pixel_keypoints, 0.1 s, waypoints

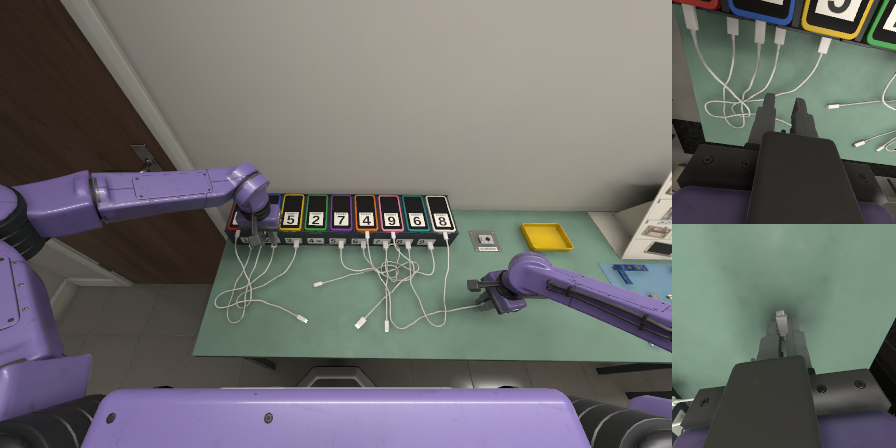R 418 226 711, 0 58 82, 16 81 -57, 11. L -183 42 684, 0 58 81, 100 1 -1, 22. Base. Head 0 55. Camera 1537, 0 -57 -82

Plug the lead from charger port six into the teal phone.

R675588463649608465653619473 L421481499440522500424521499 B500500500 E501500
